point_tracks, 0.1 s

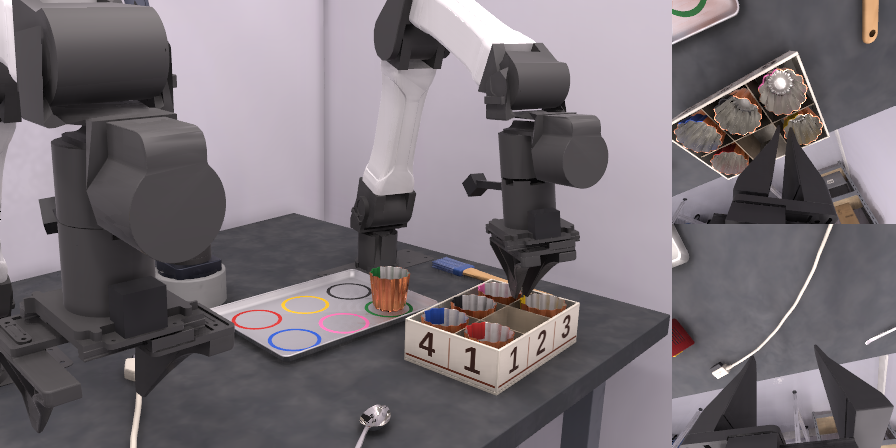R -176 124 532, -3 96 28, 75 -16 64, 75. L 220 76 888, 11 97 24, 98 -14 11, 11. Camera 386, 0 -96 -27
0: (78.5, 237.0, 0.498)
1: (22.2, 418.2, 0.502)
2: (150.0, 376.5, 0.563)
10: (512.8, 188.9, 0.860)
11: (531.1, 284.6, 0.890)
12: (506.0, 288.6, 0.886)

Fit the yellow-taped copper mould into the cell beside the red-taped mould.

0: (78.7, 237.0, 0.498)
1: (22.4, 418.1, 0.502)
2: (150.1, 376.5, 0.563)
10: (512.8, 190.6, 0.860)
11: (531.5, 286.2, 0.890)
12: (506.4, 290.1, 0.887)
